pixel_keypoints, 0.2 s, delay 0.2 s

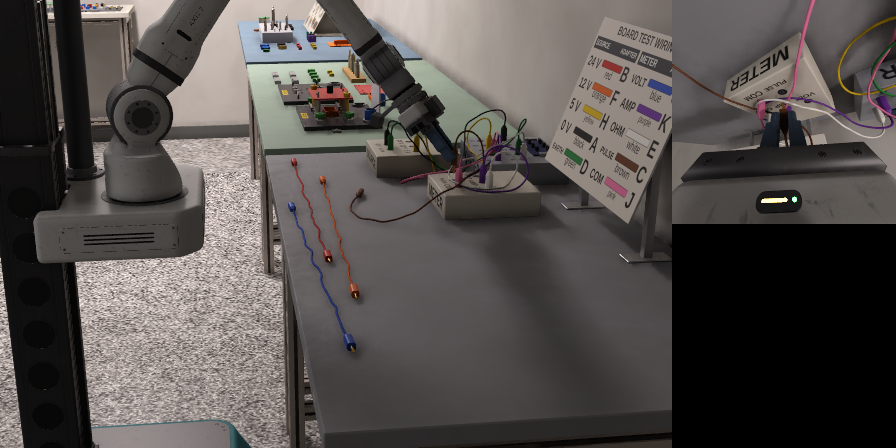R 227 -139 1940, 60 80 1, 38 -29 88, 11. Base. Camera 590, -1 -95 -32

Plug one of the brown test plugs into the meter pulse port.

R577324500611396503613393498 B500500500
